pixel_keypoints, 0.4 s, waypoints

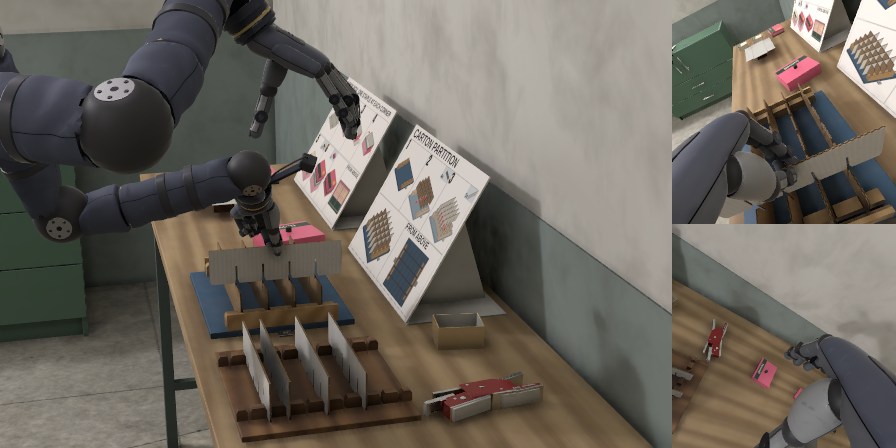R -42 -122 1418, 1 95 31, 100 -3 6, 96, tips 15 -12 123, 21 106 124, 4 106 125, -13 107 122, -28 104 102. L -107 41 1992, 25 86 44, 27 38 -88, 0, tips 15 -41 124, 24 -54 126, 7 -54 125, -10 -43 56, -22 -42 51. Base. Camera 789, -1 -95 -31

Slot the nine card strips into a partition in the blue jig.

R464214500 L421479507441568506439561506t503483493i498508497m499508496r500500500l500500500 B500500500
